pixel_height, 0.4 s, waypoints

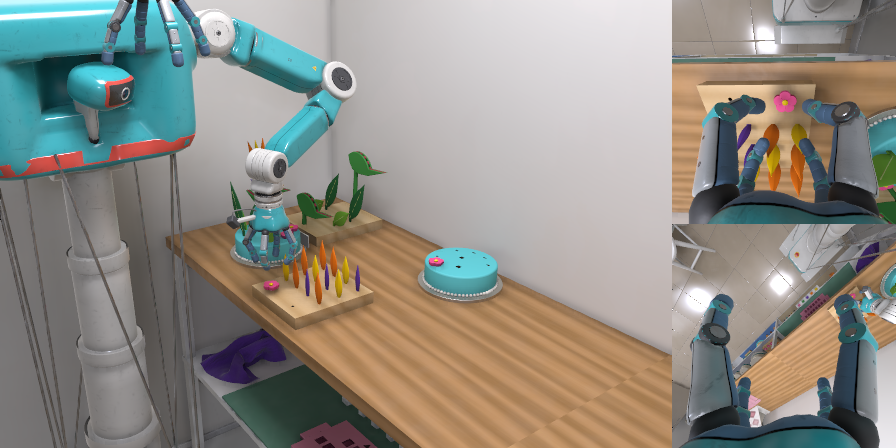R -257 134 1006, 0 100 0, 82 0 57, 126, tips 0 -73 123, 72 0 123, 0 72 123, -72 0 123. L -147 631 1378, 0 100 0, -98 0 18, 56, tips 0 35 123, 35 0 123, 0 -34 124, -35 0 123. Base. Camera 738, 0 37 93, 100 1 0

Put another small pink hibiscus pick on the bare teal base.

R157052604t500500500m500500500 L271279055500499500482t500491500i491500500m500510500r509500500 B500500500
